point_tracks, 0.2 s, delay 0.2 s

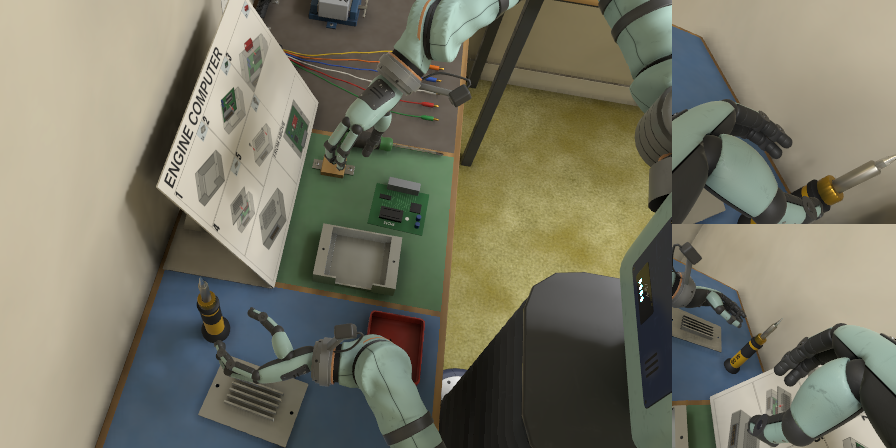R 25 -98 856, -23 65 72, -75 35 -56, 40, tips 13 13 104, 18 66 106, 3 66 106. L -137 151 841, -73 -62 30, 68 -70 20, 49, tips 13 -8 104, 18 -70 105, 3 -70 106. Base. Camera 1736, 6 -50 -86
0: (376.5, 86.1, 0.769)
1: (367.8, 148.6, 0.873)
2: (336.9, 160.9, 0.839)
3: (0.013, 0.013, 0.104)
4: (0.018, 0.066, 0.106)
5: (0.003, 0.066, 0.106)
10: (297.7, 390.3, 0.805)
11: (254.7, 312.3, 0.848)
12: (219.4, 348.9, 0.834)
13: (0.013, -0.008, 0.104)
14: (0.018, -0.070, 0.105)
15: (0.003, -0.070, 0.106)
base: (0.000, 0.000, 0.000)

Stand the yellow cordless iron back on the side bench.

0: (376.6, 86.2, 0.769)
1: (367.9, 148.7, 0.873)
2: (336.9, 161.0, 0.839)
4: (0.017, 0.066, 0.106)
5: (0.003, 0.067, 0.106)
10: (311.5, 399.2, 0.777)
11: (266.2, 317.9, 0.820)
12: (229.8, 356.0, 0.805)
